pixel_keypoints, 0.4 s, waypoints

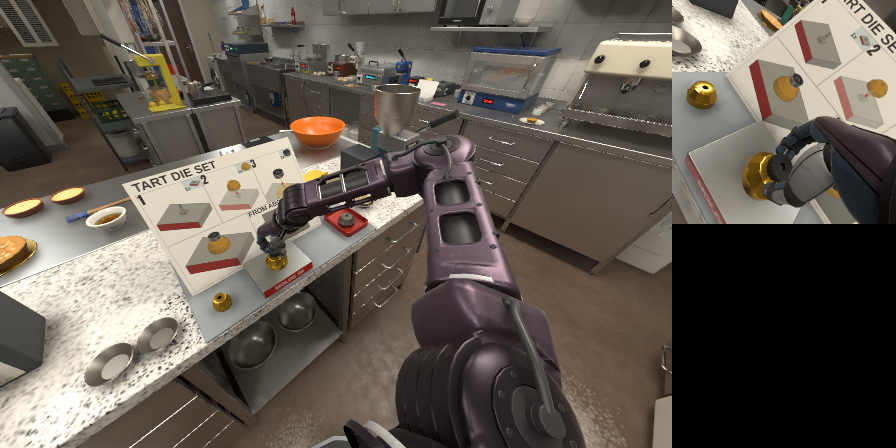R -160 71 597, 1 76 65, -87 -31 38, 34, tips 13 16 105, 20 62 105, 5 62 105, -8 34 54, -18 33 48. Base. Head -43 41. Camera 532, 0 -76 -65

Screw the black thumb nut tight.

R428484501446536522428539481t500500500i500500500m500500500r500500501l500500502 B500500500
